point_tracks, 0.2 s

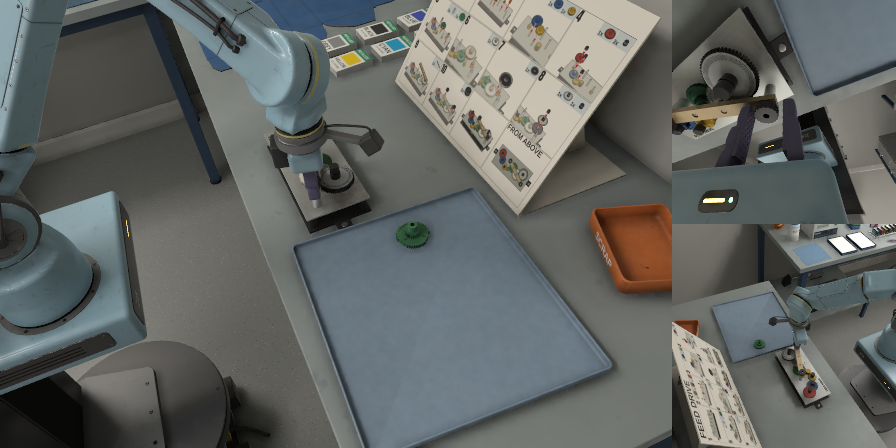R -32 -50 747, 13 67 73, 6 73 -68, 33. Base. Camera 589, -12 -67 -73
0: (297.4, 119.6, 0.659)
1: (311.8, 175.6, 0.765)
2: (313.1, 201.0, 0.729)
base: (0.000, 0.000, 0.000)

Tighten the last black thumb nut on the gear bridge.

0: (303.3, 116.9, 0.661)
1: (308.6, 176.1, 0.765)
2: (327.9, 195.5, 0.732)
